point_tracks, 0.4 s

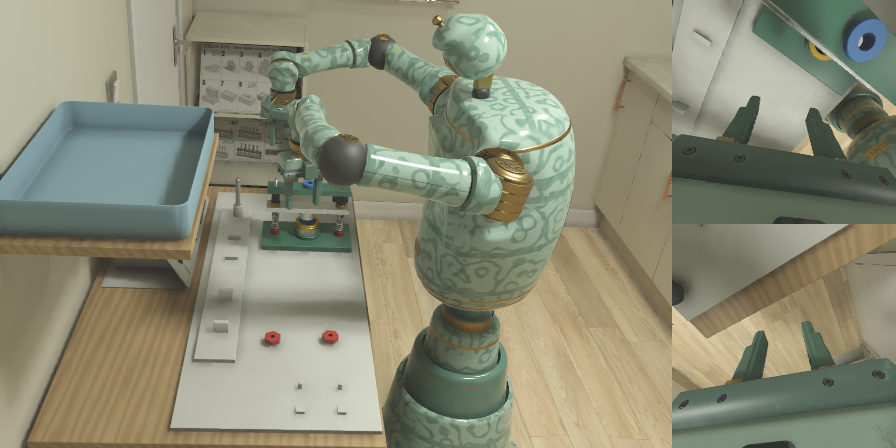R -149 -226 2030, -6 86 50, -98 -16 15, 42. L -76 -52 1680, -7 86 50, 92 -14 37, 56. Base. Camera 964, 7 -87 -50
0: (281.9, 99.8, 1.969)
1: (291.6, 142.6, 2.025)
2: (270.0, 139.5, 2.035)
10: (304.1, 152.4, 1.620)
11: (316.9, 198.1, 1.695)
12: (285.8, 202.5, 1.666)
base: (0.000, 0.000, 0.000)

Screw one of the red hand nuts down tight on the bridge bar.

0: (281.9, 99.8, 1.969)
1: (291.7, 142.6, 2.025)
2: (270.0, 139.4, 2.035)
10: (295.5, 182.4, 1.552)
11: (309.0, 228.0, 1.628)
12: (277.6, 234.9, 1.595)
